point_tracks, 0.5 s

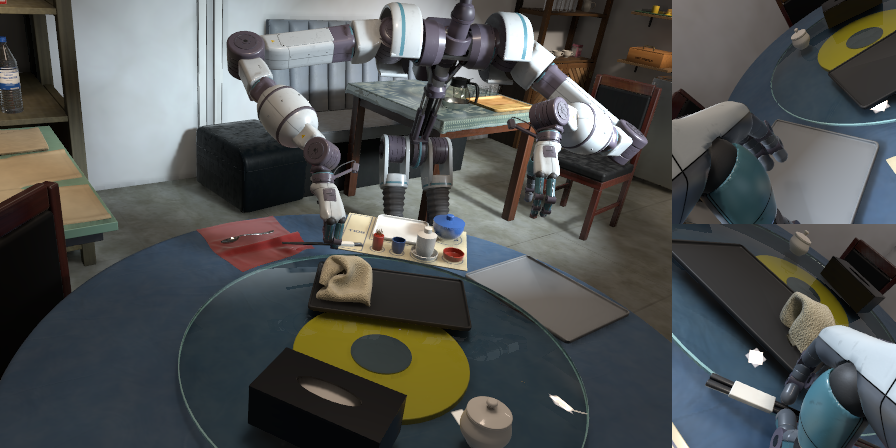R -16 58 1595, -9 90 43, 19 44 -88, 0, tips 24 43 133, 28 70 135, 9 55 79. L 545 -58 1605, -10 90 42, 4 -42 91, 77, tips 21 -9 153, 30 -106 155, 6 -106 155. Base. Camera 794, 9 -90 -43
0: (333.1, 204.5, 1.543)
1: (328.4, 242.5, 1.604)
2: (329.7, 246.0, 1.587)
3: (0.024, 0.043, 0.133)
4: (0.028, 0.070, 0.135)
5: (0.009, 0.055, 0.079)
10: (543.4, 160.7, 1.554)
11: (528.0, 195.2, 1.649)
12: (537.4, 208.8, 1.561)
13: (0.021, -0.009, 0.153)
14: (0.030, -0.106, 0.155)
15: (0.006, -0.106, 0.155)
base: (0.000, 0.000, 0.000)

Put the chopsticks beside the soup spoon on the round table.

0: (315.1, 200.2, 1.565)
1: (310.7, 237.9, 1.626)
2: (312.4, 241.3, 1.609)
3: (0.024, 0.046, 0.132)
4: (0.028, 0.067, 0.134)
10: (543.4, 160.7, 1.554)
11: (527.9, 195.1, 1.649)
12: (537.4, 208.9, 1.561)
13: (0.022, -0.008, 0.153)
15: (0.006, -0.107, 0.155)
